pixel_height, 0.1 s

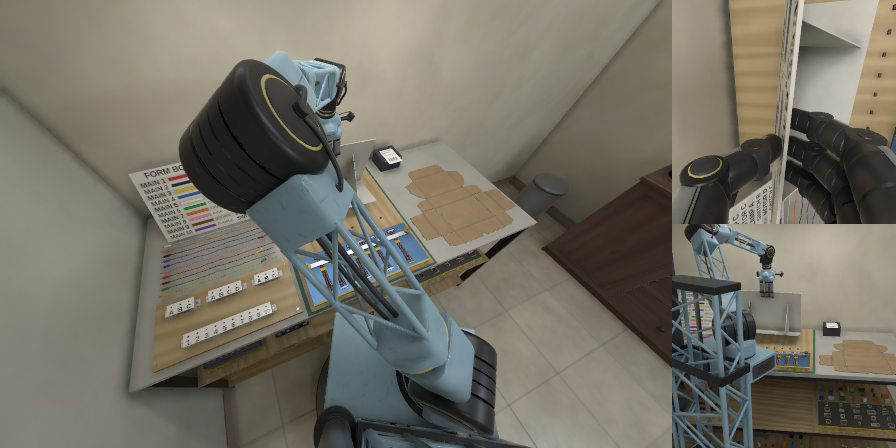R -47 519 713, -9 97 22, 34 23 -91, 0, tips 0 -12 175, 30 9 177, 0 8 177, -30 7 177. Base. Head 7 54. Camera 828, 0 81 59, 100 0 0

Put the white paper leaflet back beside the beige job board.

R323155294500500501501t500520490i500489495m500491497r500488495 B500500500
